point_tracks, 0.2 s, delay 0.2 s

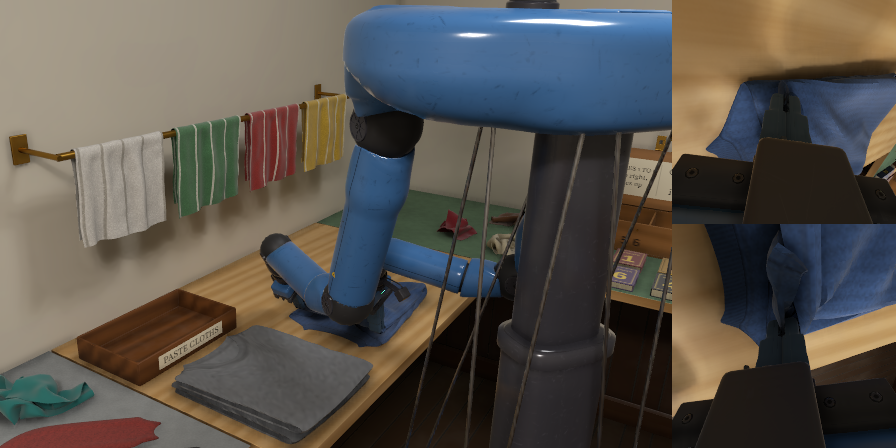R 97 241 1515, 11 85 52, 52 -49 70, 4. L -92 199 1627, 20 63 75, 47 -74 49, 3. Base. Camera 769, 2 -94 -33
0: (371.8, 283.8, 1.453)
1: (373.3, 326.9, 1.507)
2: (378.2, 320.8, 1.524)
10: (287.2, 273.9, 1.537)
11: (301.4, 296.9, 1.633)
12: (296.9, 304.1, 1.621)
base: (0.000, 0.000, 0.000)

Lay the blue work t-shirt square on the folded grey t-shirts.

0: (371.4, 287.6, 1.455)
1: (372.6, 330.8, 1.508)
2: (377.8, 324.3, 1.526)
10: (286.5, 277.9, 1.537)
11: (300.5, 300.9, 1.632)
12: (296.7, 307.2, 1.623)
